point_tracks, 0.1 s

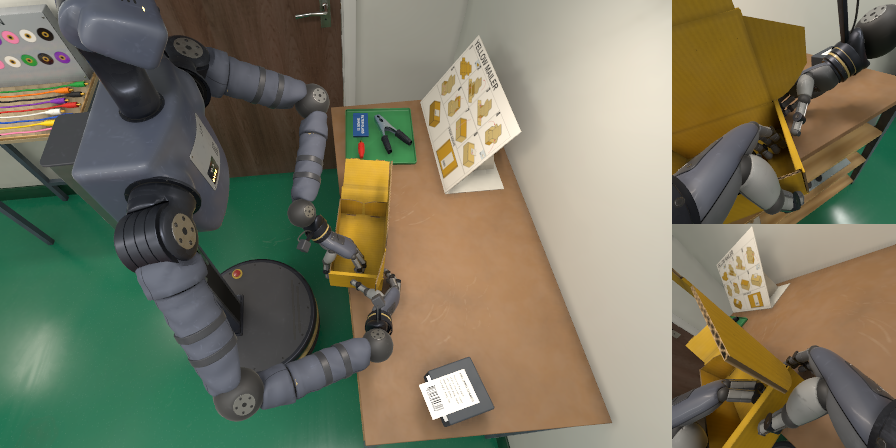R 94 150 1065, -46 -42 78, 89 -26 39, 89, tips 20 -2 126, 20 98 126, 4 106 126, -13 106 121, -28 105 102. L 20 143 1097, 3 81 58, -100 -3 9, 66, tips 15 -5 124, 21 -88 125, 4 -86 125, -12 -82 121, -27 -84 109. Base. Camera 1901, -4 -51 -86
0: (395.4, 304.2, 0.972)
1: (352.2, 284.8, 1.044)
2: (386.6, 272.3, 1.086)
3: (0.020, -0.002, 0.126)
4: (0.020, 0.098, 0.126)
5: (0.004, 0.106, 0.126)
6: (-0.013, 0.106, 0.121)
7: (-0.028, 0.105, 0.102)
10: (341.6, 240.2, 1.027)
11: (326.9, 273.5, 1.101)
12: (357.8, 274.7, 1.093)
13: (0.015, -0.005, 0.124)
14: (0.021, -0.088, 0.125)
15: (0.004, -0.086, 0.125)
16: (-0.012, -0.082, 0.121)
17: (-0.027, -0.084, 0.109)
base: (0.000, 0.000, 0.000)

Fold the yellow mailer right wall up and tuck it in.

0: (394.6, 303.9, 0.972)
1: (350.6, 284.8, 1.044)
2: (386.5, 271.9, 1.088)
3: (0.015, -0.011, 0.124)
4: (0.021, 0.092, 0.128)
5: (0.003, 0.106, 0.126)
6: (-0.012, 0.106, 0.122)
7: (-0.028, 0.105, 0.101)
10: (342.2, 240.0, 1.027)
11: (328.2, 273.3, 1.100)
12: (357.8, 274.6, 1.093)
13: (0.015, -0.009, 0.124)
14: (0.021, -0.088, 0.126)
15: (0.004, -0.085, 0.125)
